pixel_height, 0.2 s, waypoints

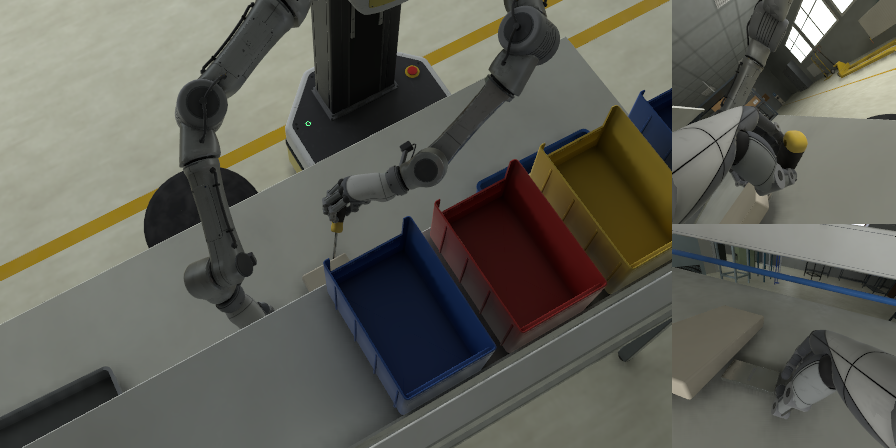R -141 1872 564, 36 91 21, 48 1 -88, 3, tips 17 37 122, 19 64 123, 7 47 79, -11 43 71. L -12 1799 809, -44 87 -20, 88 47 11, 24, tips 15 -30 134, 26 -70 136, 8 -70 135, -11 -65 131. Camera 1878, -1 92 39, 100 1 0

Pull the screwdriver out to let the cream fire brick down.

R288319005505500491499t500502500i500499500m500501501r501500500 L338208079500500500485t503470489i497519494m499509497
